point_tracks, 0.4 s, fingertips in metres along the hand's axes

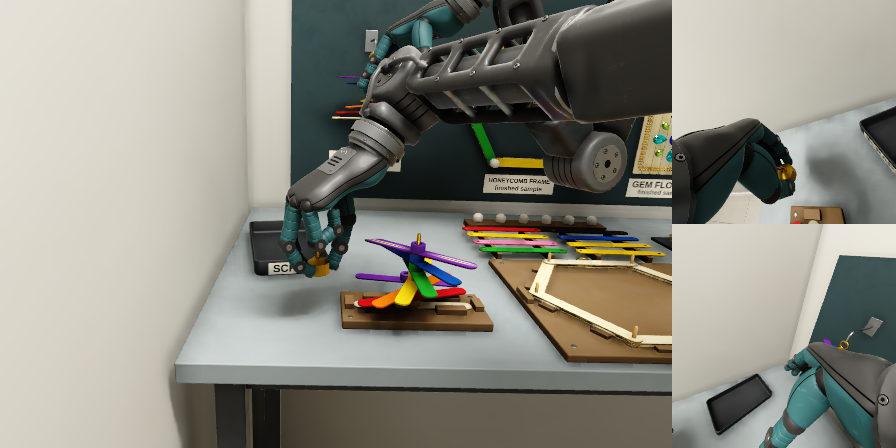R 87 -212 771, -32 95 3, -69 -25 68, 96, tips 15 -12 123, 21 106 124, 4 106 125, -13 107 122. L -19 44 592, -2 95 31, 90 -12 43, 17, tips 14 -31 124, 24 -63 125, 6 -64 125, -10 -43 56. Camera 300, 3 -95 -31
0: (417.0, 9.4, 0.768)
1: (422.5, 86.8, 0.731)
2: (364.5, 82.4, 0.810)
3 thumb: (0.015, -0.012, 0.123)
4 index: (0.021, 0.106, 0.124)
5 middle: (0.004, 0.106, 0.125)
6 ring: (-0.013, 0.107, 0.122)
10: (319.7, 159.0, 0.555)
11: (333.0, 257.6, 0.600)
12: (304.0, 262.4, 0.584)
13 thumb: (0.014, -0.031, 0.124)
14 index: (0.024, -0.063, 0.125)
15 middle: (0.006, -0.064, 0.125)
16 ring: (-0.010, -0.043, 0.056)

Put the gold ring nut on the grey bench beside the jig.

0: (416.9, 9.6, 0.768)
1: (422.5, 87.0, 0.731)
2: (364.5, 82.6, 0.810)
10: (287.8, 200.7, 0.564)
11: (296.5, 295.9, 0.605)
12: (278.8, 299.2, 0.596)
13 thumb: (0.015, -0.042, 0.121)
14 index: (0.023, -0.057, 0.123)
15 middle: (0.007, -0.060, 0.124)
